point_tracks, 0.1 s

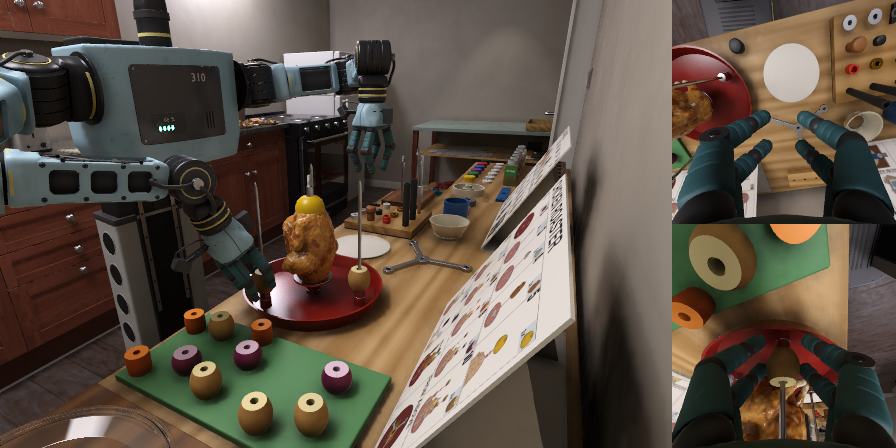R -146 104 698, 33 77 55, -64 -25 73, 36, tips 18 -26 131, 19 26 131, -19 25 132, -19 -27 133. L 79 -132 878, 2 94 34, 65 -27 71, 27, tips 18 21 131, 19 -22 131, -19 -21 131, -19 21 131. Base. Camera 1197, -2 -94 -34
0: (219.5, 230.1, 0.632)
1: (260.5, 287.0, 0.678)
2: (245.1, 275.8, 0.719)
3: (0.018, -0.026, 0.131)
4: (0.019, 0.026, 0.131)
5: (-0.019, 0.025, 0.132)
6: (-0.019, -0.027, 0.133)
10: (371.2, 108.0, 0.837)
11: (376.4, 162.2, 0.894)
12: (364.0, 165.5, 0.861)
13: (0.018, 0.021, 0.131)
14: (0.019, -0.022, 0.131)
15: (-0.019, -0.021, 0.131)
16: (-0.019, 0.021, 0.131)
base: (0.000, 0.000, 0.000)

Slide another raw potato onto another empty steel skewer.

0: (205.6, 229.3, 0.615)
1: (250.0, 289.6, 0.655)
2: (233.0, 275.2, 0.705)
3: (0.018, -0.032, 0.131)
4: (0.019, 0.032, 0.131)
5: (-0.019, 0.032, 0.132)
6: (-0.019, -0.034, 0.132)
10: (371.3, 108.0, 0.837)
11: (376.4, 162.2, 0.894)
12: (364.1, 165.5, 0.861)
13: (0.018, 0.021, 0.132)
14: (0.019, -0.021, 0.132)
15: (-0.019, -0.021, 0.132)
